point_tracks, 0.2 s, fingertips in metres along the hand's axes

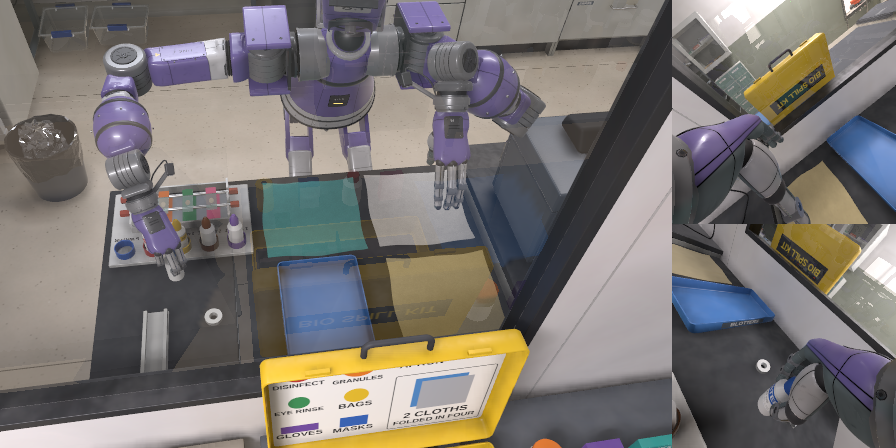R -354 80 1288, -3 66 75, 55 64 -54, 28, tips 15 23 125, 24 66 125, 6 67 125, -10 43 56. L 191 -82 1132, -4 65 76, -7 -76 65, 96, tips 15 12 123, 21 -106 124, 4 -106 125, -13 -107 122. Base. Camera 1169, 5 -64 -76
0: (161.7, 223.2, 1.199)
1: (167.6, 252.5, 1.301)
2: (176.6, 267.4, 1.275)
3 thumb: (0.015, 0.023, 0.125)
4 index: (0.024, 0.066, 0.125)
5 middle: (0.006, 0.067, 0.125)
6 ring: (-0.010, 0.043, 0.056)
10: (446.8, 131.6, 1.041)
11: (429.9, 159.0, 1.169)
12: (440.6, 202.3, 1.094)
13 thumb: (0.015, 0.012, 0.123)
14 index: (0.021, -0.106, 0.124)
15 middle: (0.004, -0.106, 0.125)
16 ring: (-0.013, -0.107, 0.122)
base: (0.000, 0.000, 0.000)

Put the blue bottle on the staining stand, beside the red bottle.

0: (147.3, 224.0, 1.195)
1: (155.9, 255.4, 1.294)
2: (161.3, 266.0, 1.275)
3 thumb: (0.016, 0.036, 0.122)
4 index: (0.023, 0.059, 0.124)
5 middle: (0.006, 0.062, 0.123)
6 ring: (-0.010, 0.042, 0.056)
10: (446.7, 131.6, 1.041)
11: (429.9, 159.0, 1.169)
12: (440.6, 202.3, 1.094)
